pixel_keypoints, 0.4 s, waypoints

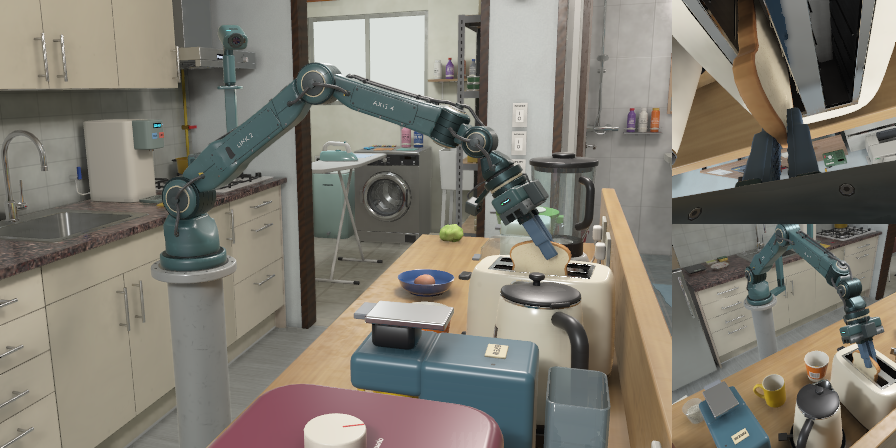R 361 44 1102, 51 85 -13, 52 -18 83, 8. Camera 483, -2 -98 -20

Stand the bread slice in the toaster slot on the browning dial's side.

R672457501707552491714541512
